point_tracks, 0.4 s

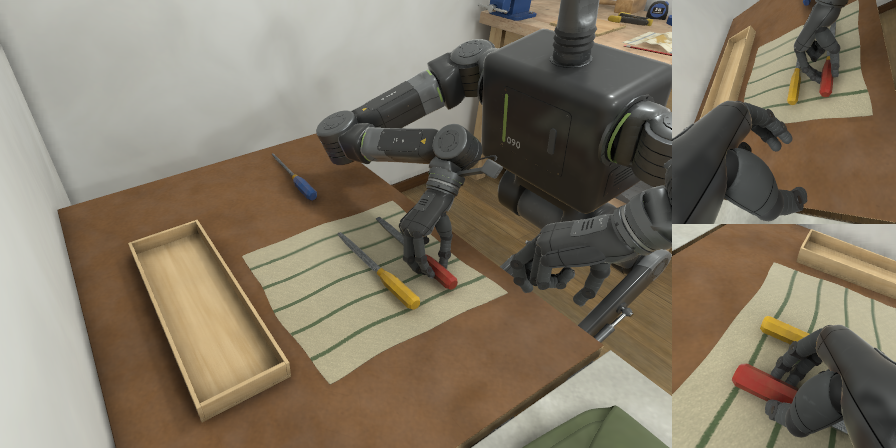R 179 79 876, 21 93 30, -87 32 -38, 19, tips 15 27 124, 24 61 125, 3 60 125, -10 43 56, -22 42 51. L 297 87 650, 3 79 61, 86 29 -41, 50, tips 15 -14 124, 24 -79 125, 6 -79 126, -10 -40 66, -21 -39 60. Base. Camera 619, -3 -80 -60
0: (422.2, 204.2, 0.840)
1: (440.9, 262.2, 0.884)
2: (424.2, 269.7, 0.869)
3: (0.015, 0.027, 0.124)
4: (0.024, 0.061, 0.125)
5: (0.003, 0.060, 0.125)
6: (-0.010, 0.043, 0.056)
7: (-0.022, 0.042, 0.051)
10: (578.8, 215.7, 0.577)
11: (581.4, 295.8, 0.635)
12: (527.3, 278.2, 0.664)
13: (0.015, -0.014, 0.124)
14: (0.024, -0.079, 0.125)
15: (0.006, -0.079, 0.126)
16: (-0.010, -0.040, 0.066)
17: (-0.021, -0.039, 0.060)
base: (0.000, 0.000, 0.000)

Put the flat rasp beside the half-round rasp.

0: (421.7, 203.4, 0.840)
1: (437.6, 263.0, 0.880)
2: (427.2, 267.7, 0.871)
3: (0.015, 0.039, 0.121)
4: (0.023, 0.055, 0.123)
5: (0.004, 0.053, 0.122)
7: (-0.021, 0.041, 0.051)
10: (578.8, 215.6, 0.577)
11: (581.6, 295.8, 0.635)
12: (527.2, 278.1, 0.664)
14: (0.024, -0.080, 0.125)
